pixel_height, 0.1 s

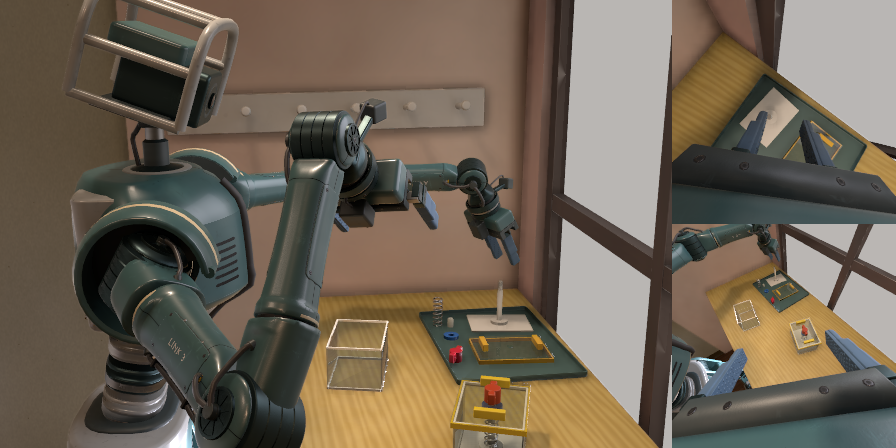R 60 256 992, 36 61 71, 92 -11 -37, 110. L 357 511 1655, 41 89 21, 47 0 -88, 46. Base. Camera 684, 0 25 97, 100 2 0

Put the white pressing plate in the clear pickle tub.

R385219428 L502259158500500500489 B500500500
